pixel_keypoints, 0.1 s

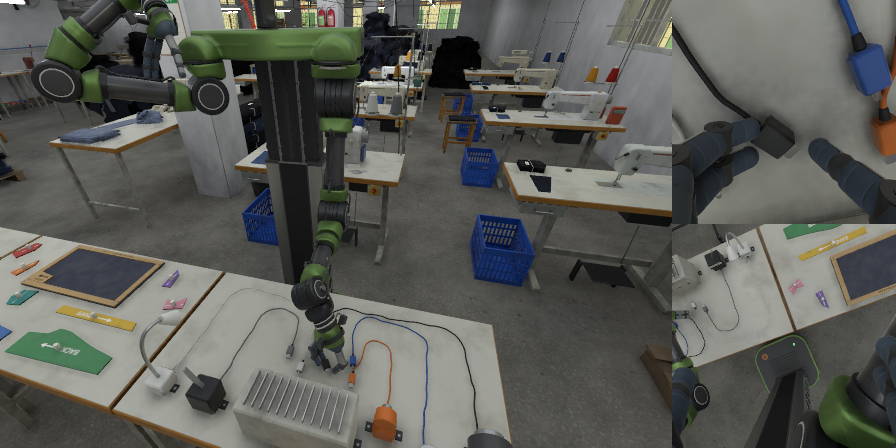R -475 -422 853, -5 95 31, -85 -21 48, 126, tips 0 -75 146, 12 74 147, -12 74 147. L -24 401 878, -5 87 49, 79 33 -51, 35, tips 0 27 146, 12 -26 147, -12 -25 147. Base. Camera 1646, -2 -83 -56

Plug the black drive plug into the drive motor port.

R325200499346272499315275499 L492658497498710497485697489t500500500i500503500m500500500 B500500500
